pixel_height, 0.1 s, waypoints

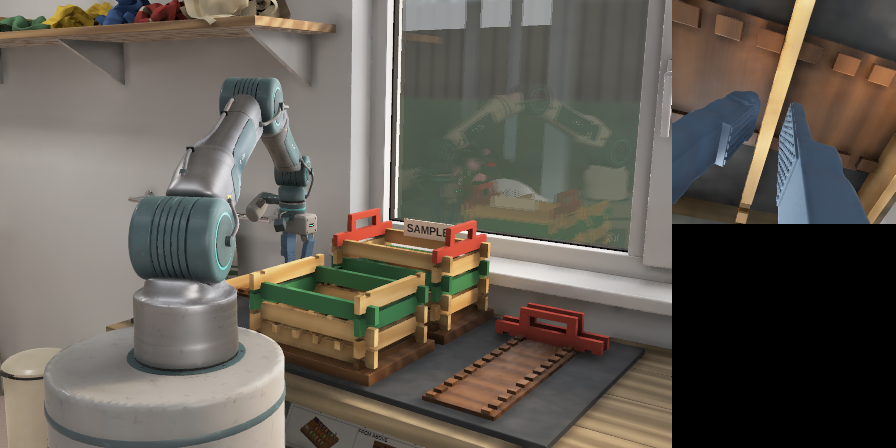R -103 447 1740, -1 100 1, -79 -1 61, 20. Base. Camera 526, 0 18 98, 100 -1 0

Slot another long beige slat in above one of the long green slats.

R291277064499499500501 B501500500
